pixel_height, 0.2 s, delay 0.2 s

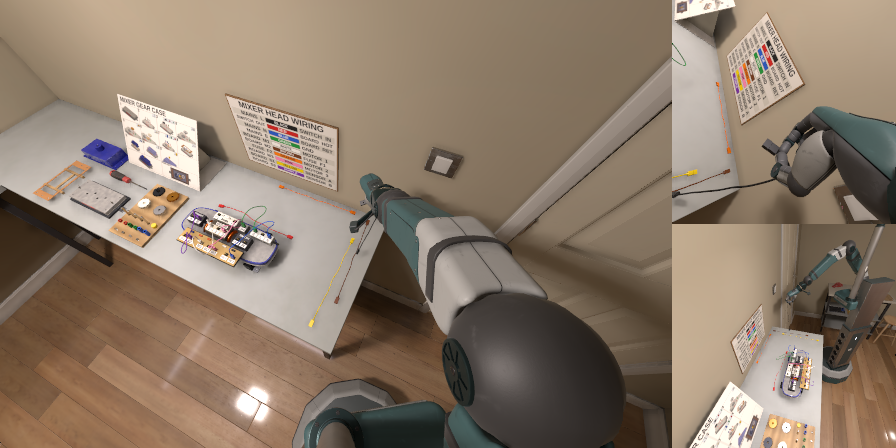R 98 603 454, 14 96 25, -26 -21 94, 0, tips 18 38 107, 19 50 108, 6 45 62. Base. Head 82 58. Camera 931, 0 85 53, 100 0 0

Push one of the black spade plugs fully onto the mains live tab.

R370199327t501515491i503487490m500501499 B415508381
